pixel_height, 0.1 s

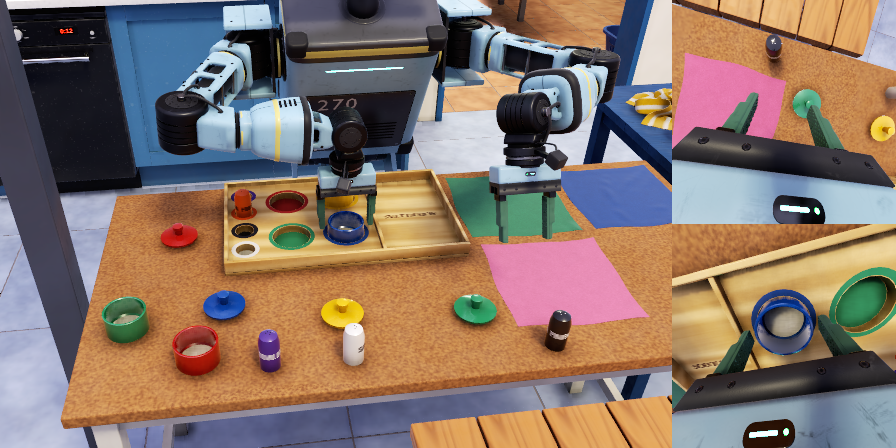R 22 783 1152, 0 100 -1, -99 0 -15, 90. L 333 674 952, 6 90 -42, -99 0 -15, 69. Base. Camera 838, 0 57 82, 100 0 0

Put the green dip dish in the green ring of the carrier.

R343209084500501500500 L525232163
